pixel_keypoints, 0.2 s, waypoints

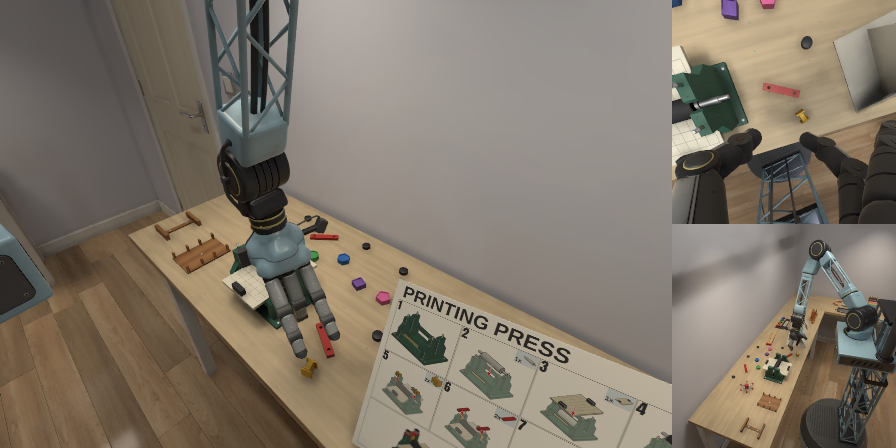R -85 151 649, 14 84 52, 46 41 -79, 51, tips 0 -42 176, 30 122 159, 0 31 178, -30 125 157. Base. Camera 640, -3 -83 -56

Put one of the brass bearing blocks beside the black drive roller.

R444560489457617488462652488t500503500i500503497m500494499r500499501
